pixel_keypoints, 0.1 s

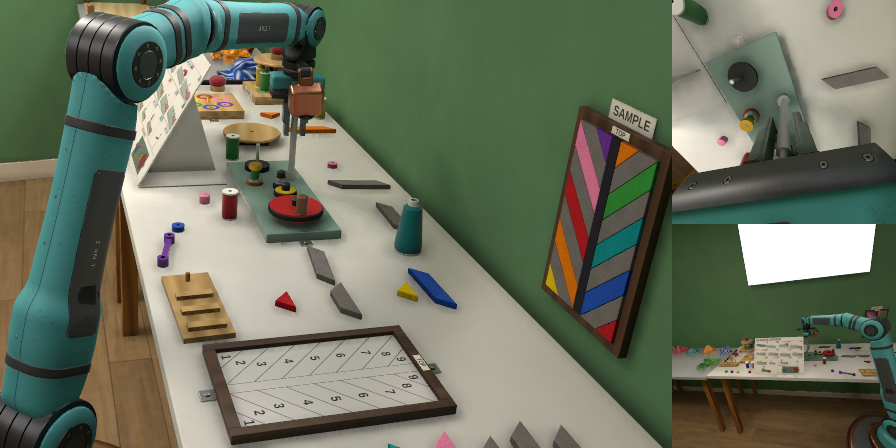R -90 -203 1791, -8 91 41, 98 -1 21, 25. Base. Camera 690, 8 -91 -41

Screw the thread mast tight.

R463236486448319487470320487 B500500500
